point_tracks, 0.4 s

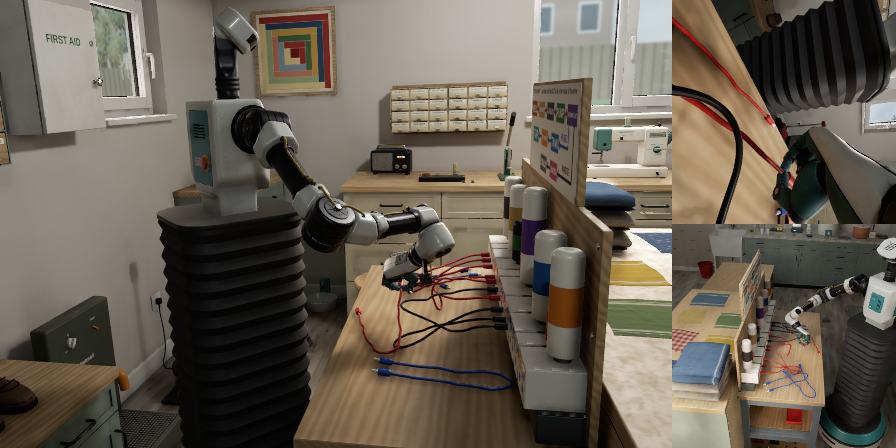R 173 181 1546, 14 68 72, -97 -5 24, 0, tips 19 37 106, 19 50 107, 7 46 61, -10 42 55, -22 42 50. Base. Camera 593, -4 -97 -22
0: (395.2, 261.3, 1.460)
1: (401.7, 289.0, 1.544)
2: (394.4, 288.5, 1.549)
3: (0.019, 0.037, 0.106)
4: (0.019, 0.050, 0.107)
5: (0.007, 0.046, 0.061)
6: (-0.010, 0.042, 0.055)
7: (-0.022, 0.042, 0.050)
base: (0.000, 0.000, 0.000)

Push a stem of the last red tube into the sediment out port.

0: (421.6, 242.3, 1.486)
1: (435.1, 272.4, 1.555)
2: (428.9, 270.6, 1.568)
3: (0.021, 0.058, 0.092)
4: (0.024, 0.031, 0.092)
6: (-0.011, 0.042, 0.055)
7: (-0.022, 0.043, 0.051)
